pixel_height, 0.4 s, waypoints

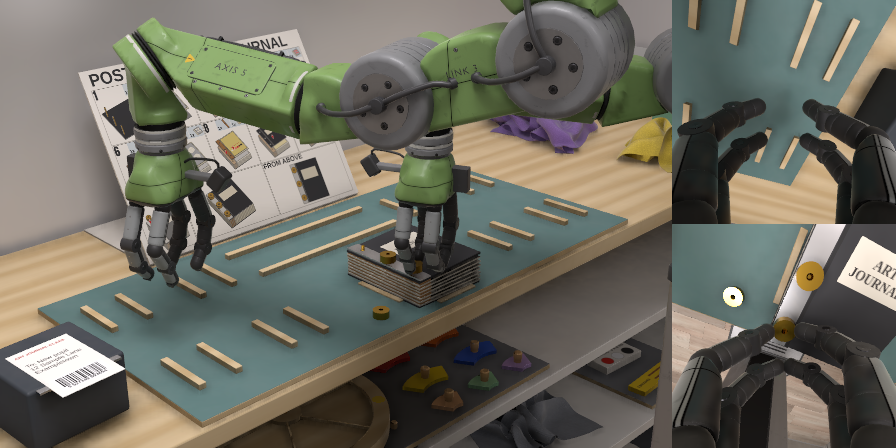R 108 555 1214, 0 100 0, 40 0 92, 16, tips 18 -15 146, 18 17 146, -18 6 143, -18 -7 143. L -209 516 1132, 0 100 0, -48 0 -88, 32, tips 18 24 147, 18 -24 146, -18 -24 147, -18 24 146. Base. Camera 626, -1 38 92, 100 2 0

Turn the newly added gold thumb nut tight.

R418264070500602500485t500508497i500487495m500497499r500503499 L171264109500500500500t500499500i500499501m500500500r500499500 B500500500
